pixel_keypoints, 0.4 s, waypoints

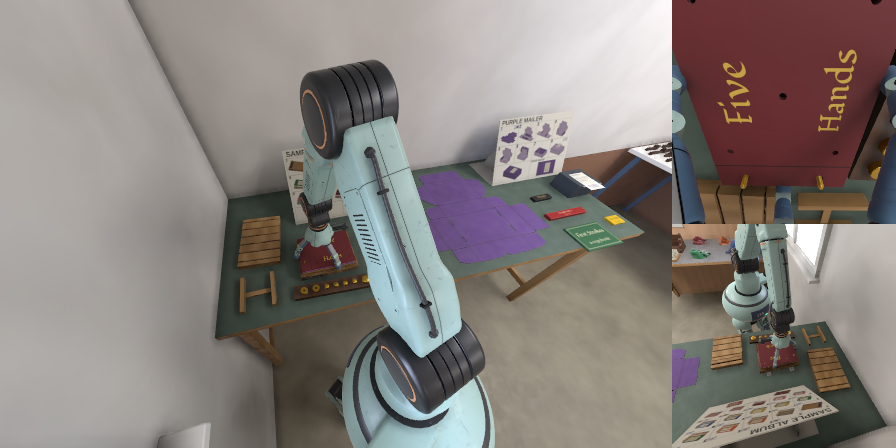R -54 99 815, 1 64 77, -27 74 -62, 142, tips 0 -91 142, 78 44 142, -77 43 143. Base. Head -43 50. Camera 731, 0 -65 -76

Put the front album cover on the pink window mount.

R482509500t500492493i508505493m492505492 B500500500 E501500
